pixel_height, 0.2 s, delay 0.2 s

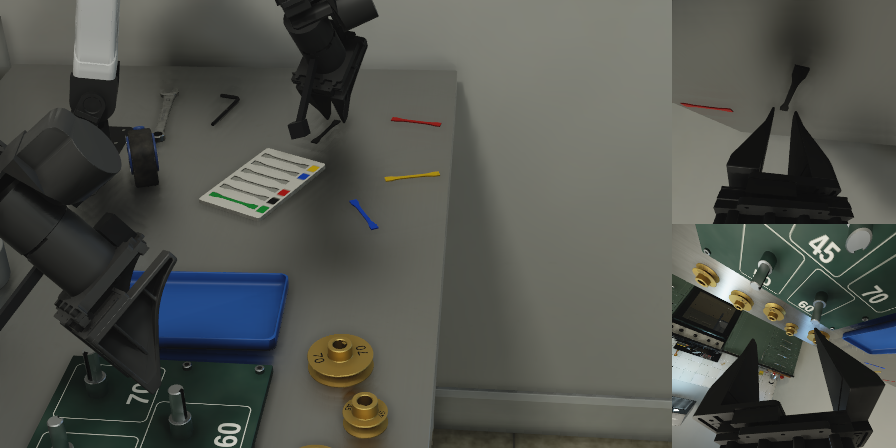R -206 637 757, 63 77 -4, -46 41 79, 75. L -32 748 1465, 27 82 51, -89 1 46, 25. Camera 762, -2 54 84, 100 4 0

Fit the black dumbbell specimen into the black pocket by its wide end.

L333113014500500500492
